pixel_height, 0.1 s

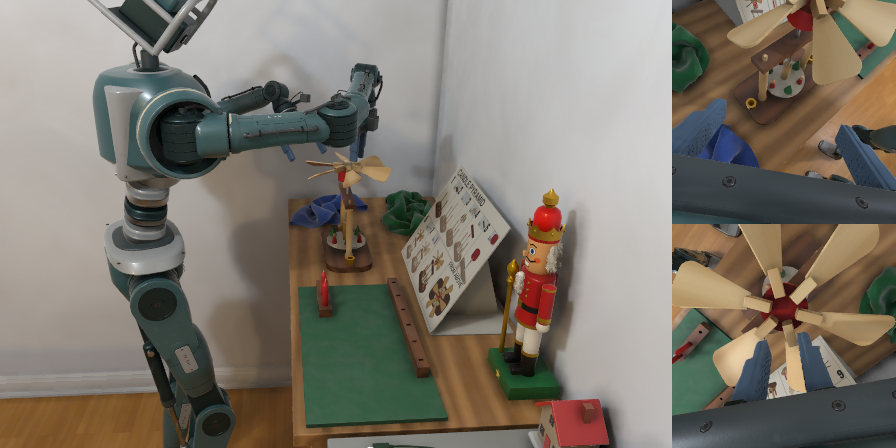R 61 474 1548, -7 100 4, 44 -1 90, 28. L -77 515 1698, 46 74 -50, -73 0 -68, 110. Base. Camera 773, 0 40 92, 100 -1 0

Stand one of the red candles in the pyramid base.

R353155306502515505501 L306152258500500500500 B500500500
